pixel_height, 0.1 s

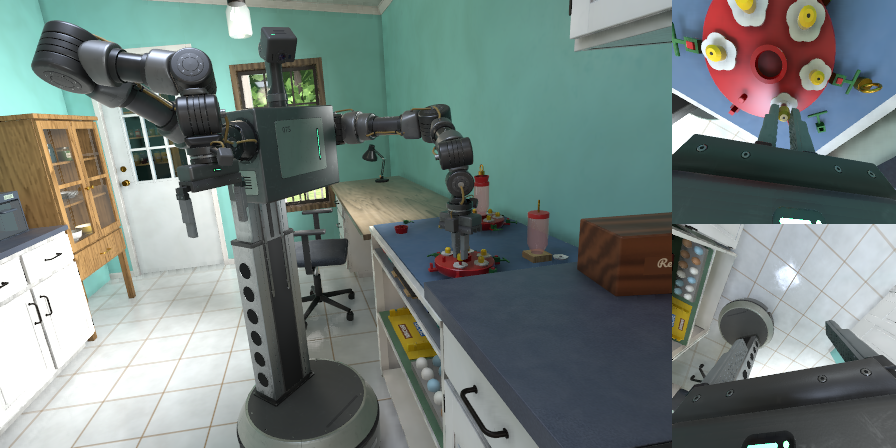R -251 171 749, 0 100 0, -61 0 -79, 110. L 319 396 1049, 0 100 0, 55 0 -84, 16. Base. Camera 481, -2 25 97, 100 10 0

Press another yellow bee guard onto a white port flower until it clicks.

R218222309 L460254080500500500484 B500500500
